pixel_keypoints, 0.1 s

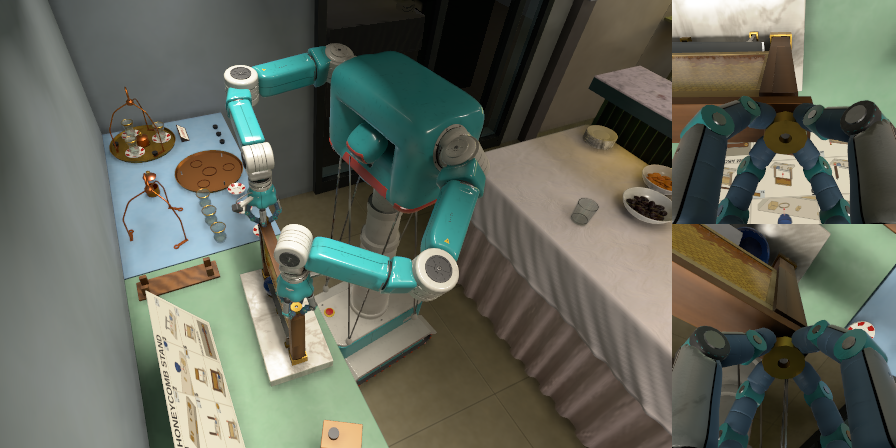R -202 -13 1219, -5 70 71, -14 -71 69, 19, tips 0 -16 122, 16 0 122, 0 17 122, -17 0 122. L -94 195 1022, -4 70 71, 91 33 -27, 19, tips 0 18 122, 16 0 122, 0 -15 122, -16 0 122. Base. Camera 1160, 4 -70 -71

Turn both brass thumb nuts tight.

R424443500427496504428486496t500529478i460500465m500463468r539500466 L458574499464626500455618498t500471479i460500465m500538466r540500465 B500500500
